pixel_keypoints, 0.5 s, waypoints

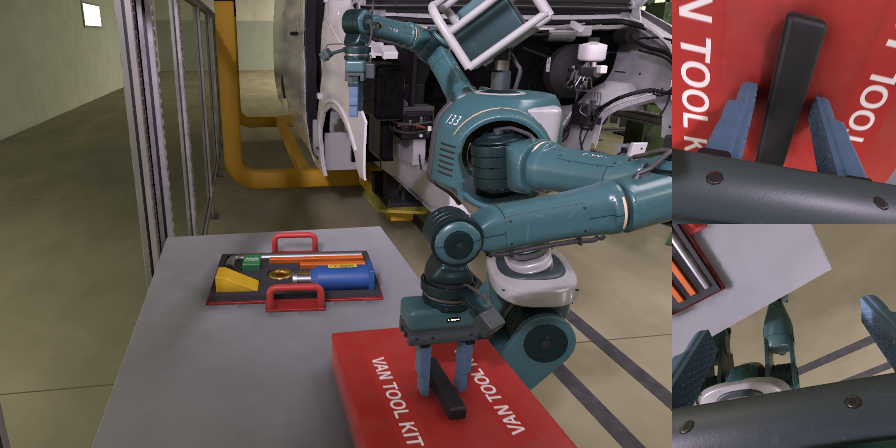R 52 -293 1420, 0 95 32, 14 -31 94, 110. L 142 212 746, 0 95 32, -99 5 -15, 41. Base. Camera 518, 0 -95 -32

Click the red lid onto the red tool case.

R520255500516333500522323500 L610613500596735504612733496
